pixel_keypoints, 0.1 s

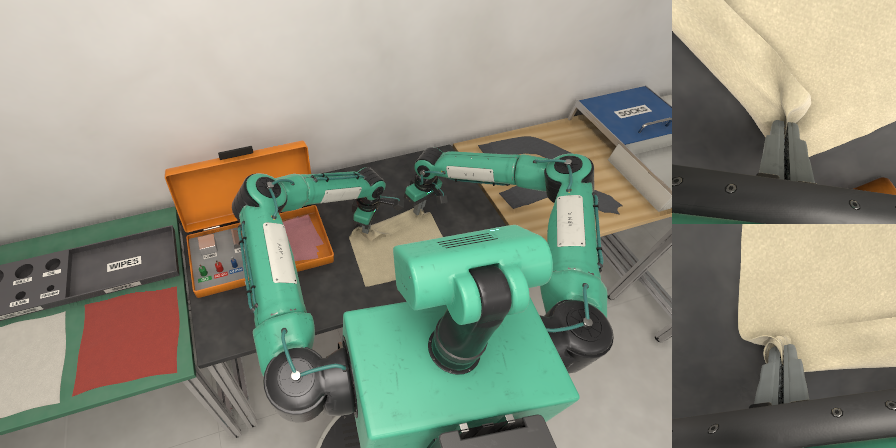R 267 -45 1425, -2 63 78, -82 44 -37, 2. L 96 14 1383, 2 60 80, -41 73 -54, 2. Base. Camera 1142, 0 -61 -79

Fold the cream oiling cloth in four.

R584433519580469517577471520 L525462519523501519524496515 B500500500
